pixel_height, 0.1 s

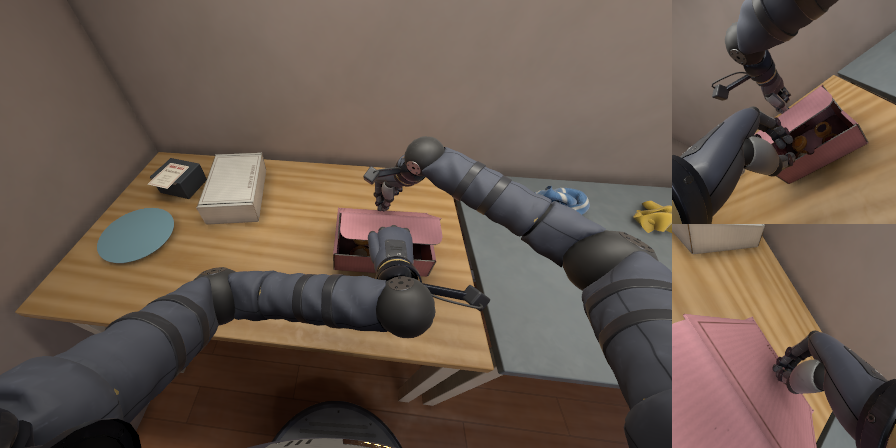R 128 515 490, 5 99 -13, -34 14 93, 0, tips 16 47 122, 25 52 126, 6 49 125, -10 41 60, -22 40 55. L 116 466 304, 4 93 37, -8 37 -92, 13, tips 15 -33 125, 24 -61 125, 7 -60 126, -10 -41 66, -21 -40 59. Base. Head 3 50. Camera 655, 0 77 64, 100 0 0

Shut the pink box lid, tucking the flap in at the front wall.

R383206140t500505498i498494498m499496498r500500499l501500500 L391252184500500500490t500495500i500505500m500506500l499500500 B500500500
